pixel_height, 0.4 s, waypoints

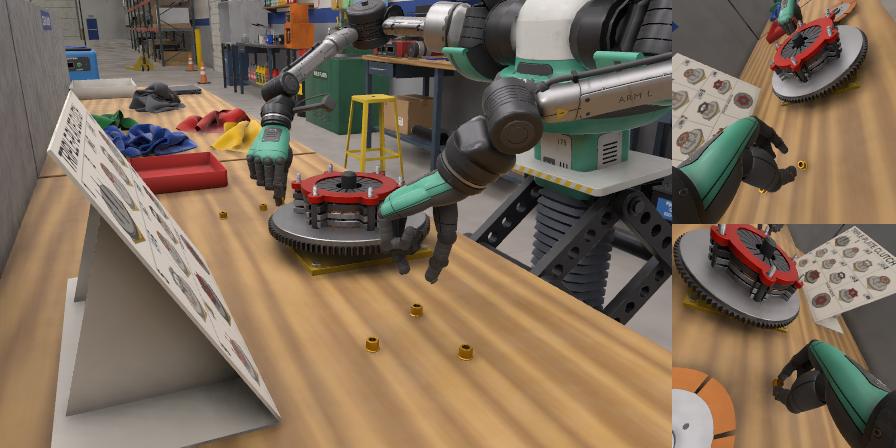R -113 314 1078, 0 100 0, -14 0 -99, 2, tips 16 35 124, 16 58 126, 6 45 63, -10 43 56, -22 41 51. L 97 278 644, 0 100 1, 80 0 -60, 11, tips 15 -29 125, 15 -66 125, 6 -43 74, -10 -40 66, -22 -39 59. Base. Camera 342, 0 32 95, 100 1 0

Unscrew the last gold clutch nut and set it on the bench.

R279200019500500500498t501513496i503485494m500500500r500500500l501499501 L418267063500500500499t500500500i500500500m500501499r500500499l500499500 B500500500
